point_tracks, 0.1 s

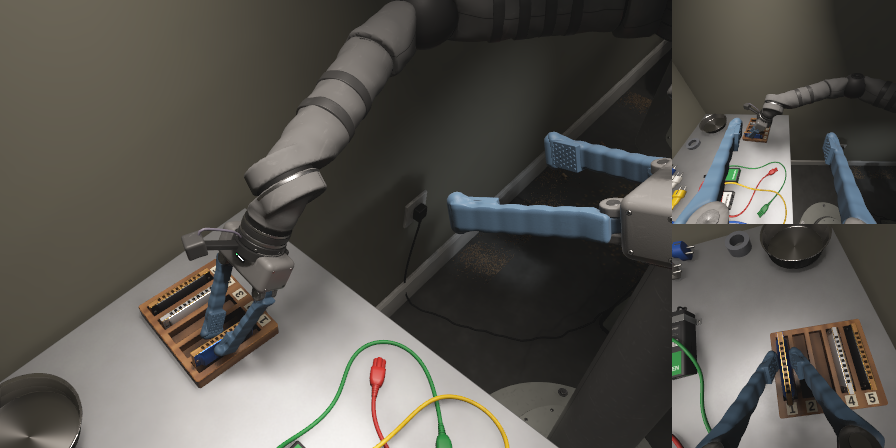R -158 154 869, -39 82 42, -65 -57 50, 17. L 152 -37 548, -64 -18 75, 73 -42 53, 124. Camera 805, -1 -66 -75
0: (248.7, 266.4, 0.819)
1: (226.9, 345.1, 0.860)
2: (211.6, 327.0, 0.878)
10: (654.5, 200.4, 0.458)
11: (558.4, 149.4, 0.586)
12: (459.6, 214.3, 0.510)

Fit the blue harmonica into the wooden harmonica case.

0: (249.4, 267.0, 0.821)
1: (226.5, 343.6, 0.864)
2: (214.4, 329.4, 0.879)
10: (654.6, 200.3, 0.458)
11: (558.5, 149.3, 0.586)
12: (459.7, 214.2, 0.510)
